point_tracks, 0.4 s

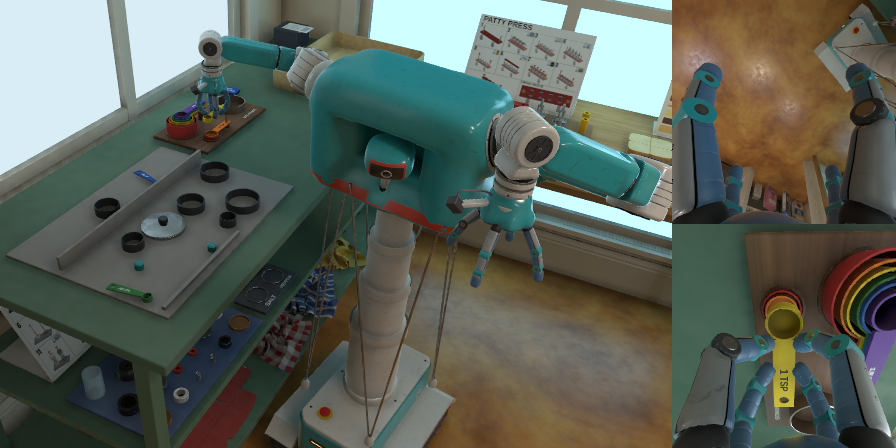R -375 -342 1967, -7 80 59, -35 -58 74, 27, tips 0 -20 122, 20 0 122, 0 20 122, -20 0 122. L 251 52 1023, -7 81 58, -84 -37 41, 126, tips 0 73 123, 73 0 123, 0 -73 123, -73 0 123. Base. Camera 987, 7 -81 -58
0: (210.9, 74.4, 1.896)
1: (214.2, 114.6, 1.950)
2: (211.1, 107.8, 1.985)
3: (0.000, -0.020, 0.122)
4: (0.020, 0.000, 0.122)
5: (0.000, 0.020, 0.122)
6: (-0.020, 0.000, 0.122)
10: (510.3, 192.3, 0.954)
11: (451.1, 238.6, 1.053)
12: (537.1, 274.0, 0.993)
13: (0.000, 0.073, 0.123)
14: (0.073, 0.000, 0.123)
15: (0.000, -0.073, 0.123)
16: (-0.073, 0.000, 0.123)
base: (0.000, 0.000, 0.000)

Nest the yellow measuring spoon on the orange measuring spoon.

0: (213.6, 77.4, 1.911)
1: (216.4, 116.2, 1.970)
2: (214.3, 111.6, 1.994)
3: (0.000, -0.012, 0.119)
4: (0.008, 0.000, 0.117)
5: (0.000, 0.008, 0.117)
6: (-0.008, 0.000, 0.117)
10: (510.1, 192.7, 0.954)
11: (450.9, 238.9, 1.053)
12: (536.9, 274.3, 0.993)
